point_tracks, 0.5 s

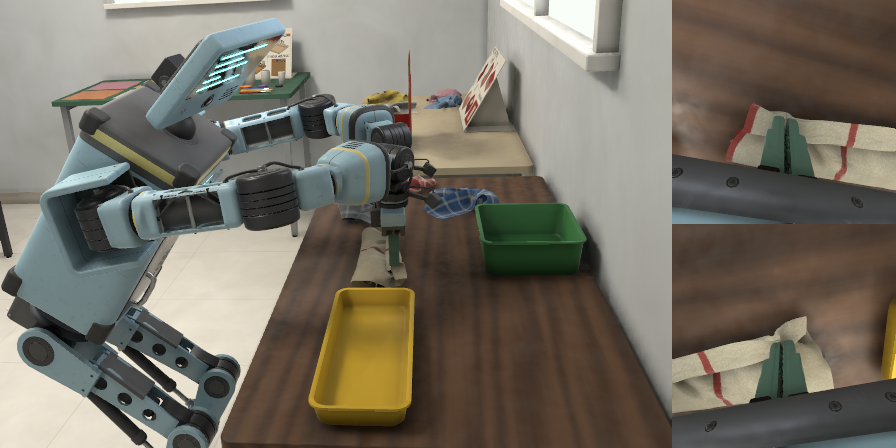R 121 72 1472, 6 93 36, -6 36 -93, 2. L 134 9 1635, 6 93 36, -12 37 -92, 3. Base. Camera 645, -6 -93 -35
0: (391.5, 203.3, 1.428)
1: (393.2, 255.7, 1.482)
2: (393.4, 260.0, 1.461)
10: (391.6, 177.1, 1.592)
11: (393.1, 228.8, 1.625)
12: (393.6, 225.1, 1.646)
base: (0.000, 0.000, 0.000)

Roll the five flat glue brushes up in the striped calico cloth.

0: (392.8, 209.0, 1.433)
1: (394.5, 260.9, 1.487)
2: (394.6, 265.5, 1.466)
10: (392.5, 182.5, 1.596)
11: (394.0, 233.9, 1.629)
12: (394.5, 230.1, 1.650)
